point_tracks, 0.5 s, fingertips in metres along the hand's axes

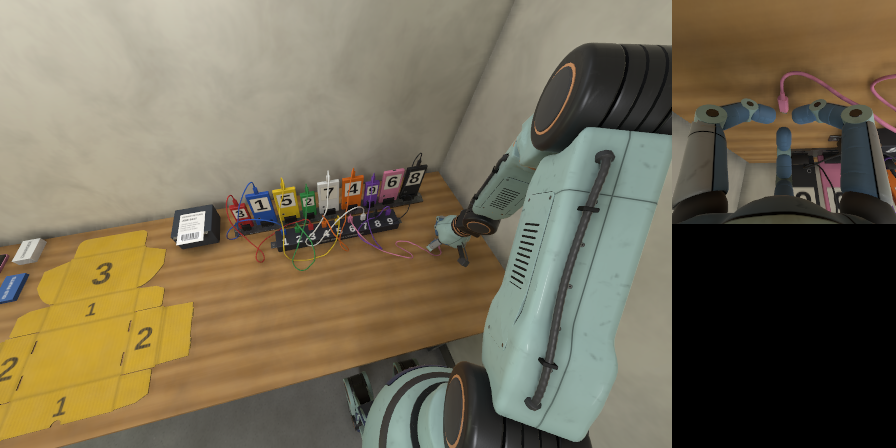R 331 51 826, -3 29 96, -92 -39 9, 20, tips 0 -19 132, 16 9 132, -15 9 132. Base. Camera 1509, 0 -58 -82
0: (455.3, 228.8, 0.711)
1: (443.5, 241.3, 0.824)
2: (431.6, 236.3, 0.828)
3 thumb: (0.000, -0.019, 0.132)
4 index: (0.016, 0.009, 0.132)
5 middle: (-0.015, 0.009, 0.132)
base: (0.000, 0.000, 0.000)

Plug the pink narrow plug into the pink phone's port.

0: (453.0, 233.6, 0.731)
1: (439.9, 244.8, 0.845)
2: (430.7, 241.5, 0.847)
3 thumb: (0.000, -0.014, 0.133)
4 index: (0.012, 0.007, 0.132)
5 middle: (-0.011, 0.006, 0.132)
